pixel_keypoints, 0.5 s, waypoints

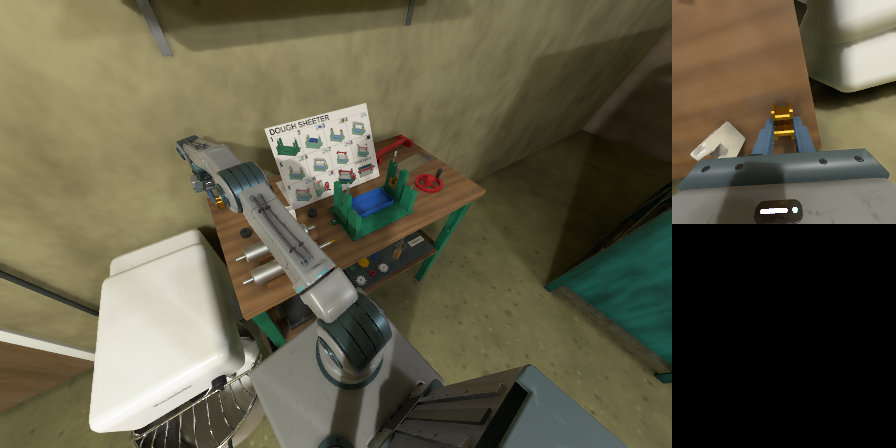R -454 -93 879, 0 64 77, -94 25 -22, 25. Base. Head -38 50. Camera 635, 0 -65 -76

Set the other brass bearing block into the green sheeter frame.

R384416451401454455392457458
